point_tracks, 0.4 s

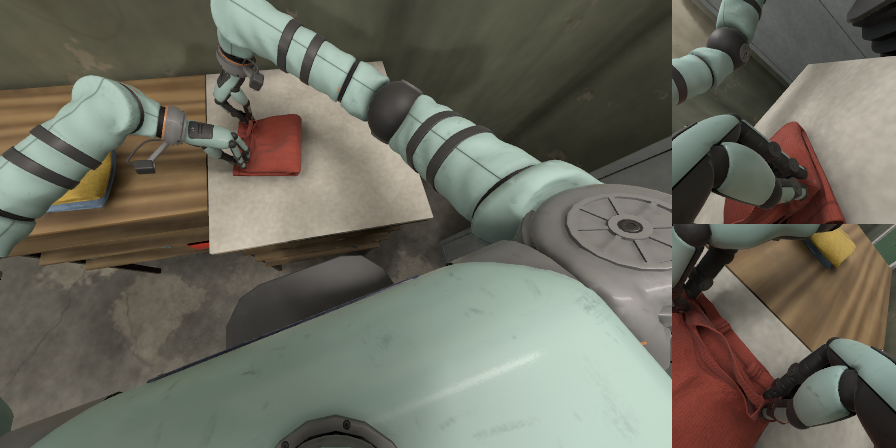R -210 -251 525, 19 27 95, -98 16 15, 0, tips 13 32 106, 20 42 105, 3 42 105. L -204 -137 490, 24 27 93, -96 16 20, 0, tips 12 -29 106, 21 -38 104, 6 -41 107. Base. Head -20 63. Camera 477, 6 -30 -95
0: (208.3, 69.2, 0.412)
1: (249.3, 115.0, 0.524)
2: (241.5, 117.0, 0.527)
3: (0.013, 0.032, 0.106)
4: (0.020, 0.042, 0.105)
5: (0.003, 0.042, 0.105)
10: (196.7, 122.6, 0.378)
11: (237.6, 161.3, 0.492)
12: (245.7, 159.2, 0.488)
13: (0.012, -0.029, 0.106)
14: (0.021, -0.038, 0.104)
15: (0.006, -0.041, 0.107)
base: (0.000, 0.000, 0.000)
head: (-0.353, 1.099)

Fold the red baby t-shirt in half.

0: (215.2, 70.5, 0.415)
1: (250.2, 117.1, 0.529)
2: (242.1, 118.4, 0.531)
3: (0.015, 0.056, 0.095)
4: (0.016, 0.028, 0.099)
5: (0.004, 0.034, 0.101)
10: (203.6, 123.5, 0.380)
11: (237.8, 162.5, 0.495)
12: (246.3, 161.0, 0.492)
13: (0.015, -0.055, 0.096)
14: (0.016, -0.030, 0.100)
15: (0.004, -0.032, 0.102)
